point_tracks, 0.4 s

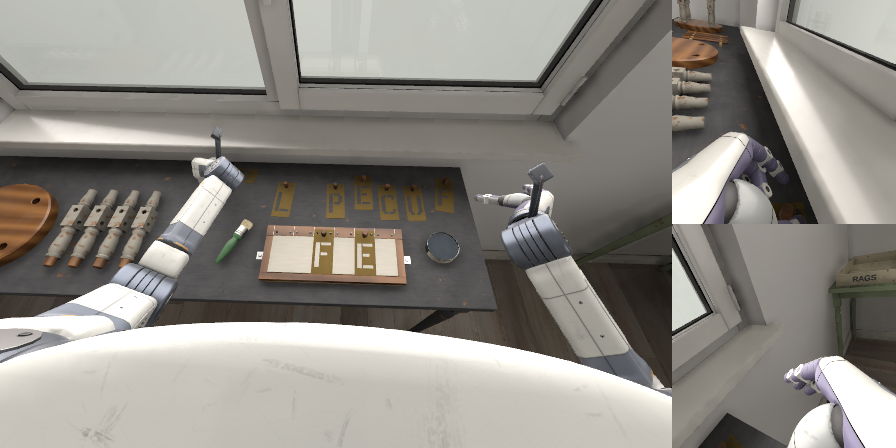R 381 -68 595, -15 -33 93, 98 -17 9, 96, tips 15 -12 123, 21 106 124, 4 106 125, -13 107 122, -28 104 102. L -378 -193 838, 2 -29 96, 100 2 -1, 21, tips 16 -21 124, 15 -72 126, 6 -43 74, -10 -40 66, -22 -39 59. Base. Head 4 60. Camera 1439, 0 -50 -87
0: (551.6, 208.1, 0.484)
1: (479.4, 197.3, 0.590)
2: (526.5, 189.2, 0.601)
3: (0.015, -0.012, 0.123)
4: (0.021, 0.106, 0.124)
5: (0.004, 0.106, 0.125)
6: (-0.013, 0.107, 0.122)
7: (-0.028, 0.104, 0.102)
10: (197.0, 165.4, 0.723)
11: (223.1, 162.5, 0.838)
12: (210.2, 162.3, 0.838)
13: (0.016, -0.021, 0.124)
14: (0.015, -0.072, 0.126)
15: (0.006, -0.043, 0.074)
16: (-0.010, -0.040, 0.066)
17: (-0.022, -0.039, 0.059)
base: (0.000, 0.000, 0.000)
head: (0.071, 1.048)

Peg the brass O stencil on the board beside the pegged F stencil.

0: (551.5, 208.0, 0.484)
1: (479.3, 197.2, 0.590)
2: (526.5, 189.1, 0.601)
10: (200.4, 169.6, 0.740)
11: (224.3, 166.1, 0.854)
12: (214.1, 166.0, 0.855)
13: (0.016, -0.026, 0.124)
14: (0.015, -0.066, 0.126)
15: (0.006, -0.043, 0.073)
17: (-0.021, -0.039, 0.059)
